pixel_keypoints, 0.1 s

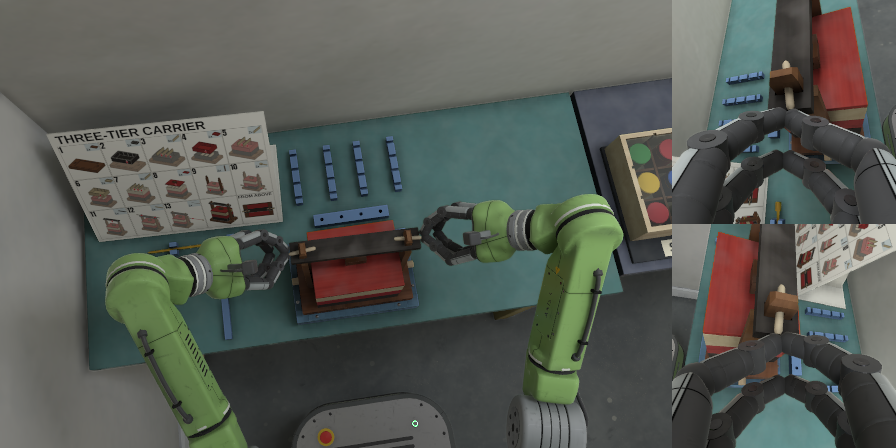R 162 14 993, -70 3 71, -13 -99 -9, 0, tips 18 -7 144, 18 4 145, -18 5 145, -18 -5 145. L -101 48 984, 64 -15 75, 14 99 8, 0, tips 18 6 145, 18 -4 146, -18 -5 146, -18 5 146. Base. Camera 1235, -1 -26 -96

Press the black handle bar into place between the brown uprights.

R661509500597520500595502500t500498500i500500499m500499499r500501499 L381565500439551500437533500t500502500i500502498m500503498r500497498 B500500500
